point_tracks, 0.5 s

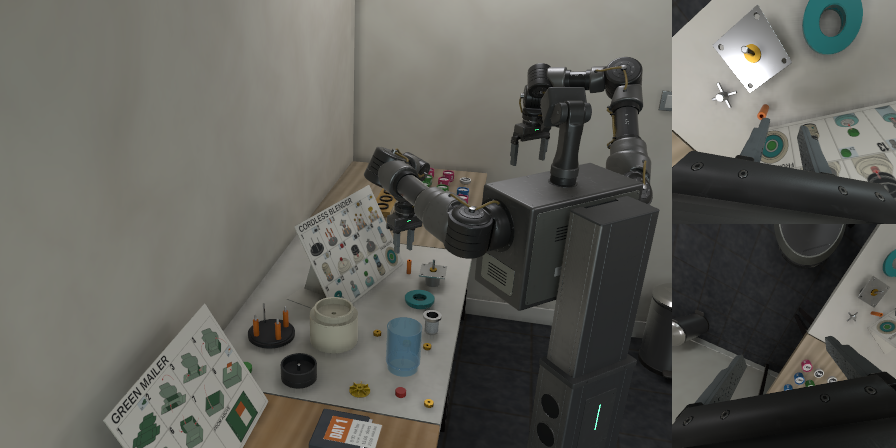R 632 -214 2175, 0 91 42, -89 19 -41, 110. L 222 78 2182, -1 91 41, -87 20 -45, 40. Base. Camera 1092, 0 -91 -42
0: (531.5, 122.6, 2.125)
1: (542.1, 155.2, 2.202)
2: (511.5, 161.0, 2.149)
10: (403.9, 213.3, 2.133)
11: (394.7, 248.6, 2.169)
12: (409.6, 244.8, 2.196)
base: (0.000, 0.000, 0.000)

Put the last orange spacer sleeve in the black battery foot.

0: (531.5, 122.6, 2.125)
1: (542.1, 155.2, 2.202)
2: (511.5, 161.0, 2.148)
10: (411.2, 217.6, 2.171)
11: (401.8, 252.1, 2.208)
12: (416.5, 248.3, 2.234)
